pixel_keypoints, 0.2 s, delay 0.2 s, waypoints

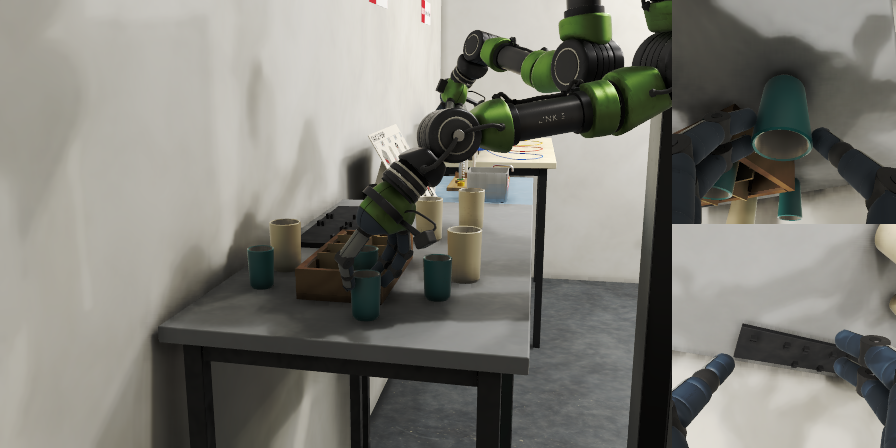R 244 -212 1717, -38 92 7, 22 16 -96, 77, tips 0 -48 146, 12 47 147, -12 46 147. L 43 76 1020, -24 83 51, -78 15 -60, 41, tips 0 29 145, 12 -29 147, -12 -29 147. Base. Camera 355, -2 -98 -21

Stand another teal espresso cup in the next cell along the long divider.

R617300499591368502606370498t500500500i500500500m500500500 L551469499517577505539569494t500490498i500507499m500508498 B500500500
